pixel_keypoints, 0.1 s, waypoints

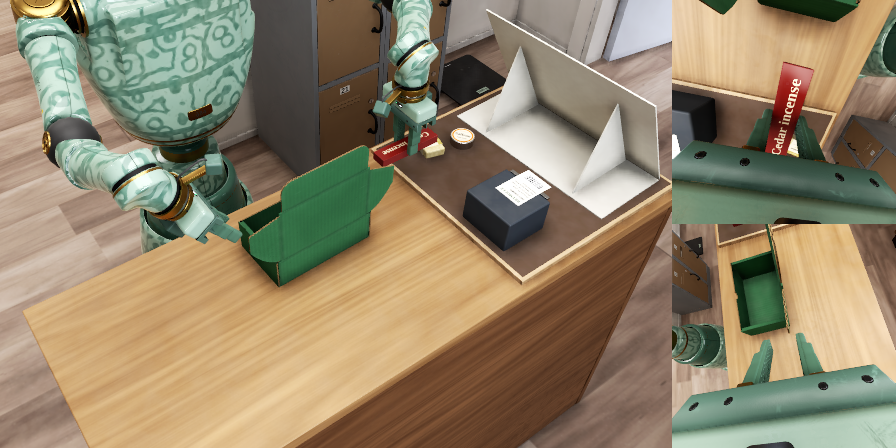R -178 5 1162, 49 32 81, 57 59 -57, 33. L 141 -163 1435, 1 69 73, -57 -60 57, 33. Base. Camera 1052, 0 -69 -72

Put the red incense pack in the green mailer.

R342465500383489500399518500 L543317485534382485548400487 B500501500
